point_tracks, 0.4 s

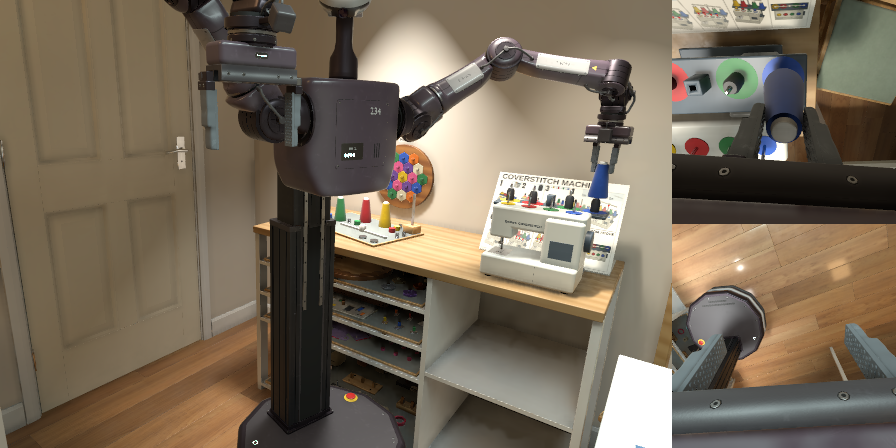R -113 -117 631, -3 97 25, -78 14 -61, 110. L 765 -159 1320, -2 97 26, 73 20 -66, 34. Base. Camera 1251, 3 -97 -25
0: (251.5, 44.8, 0.600)
1: (292.7, 137.0, 0.670)
2: (207.7, 139.2, 0.592)
10: (609.0, 124.9, 1.289)
11: (612.1, 168.7, 1.302)
12: (591.2, 166.5, 1.338)
base: (0.000, 0.000, 0.000)

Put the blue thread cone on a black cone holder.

0: (251.5, 44.7, 0.601)
1: (292.8, 136.8, 0.671)
2: (207.9, 139.1, 0.592)
10: (606.5, 137.4, 1.298)
11: (609.2, 180.8, 1.312)
12: (589.3, 178.4, 1.346)
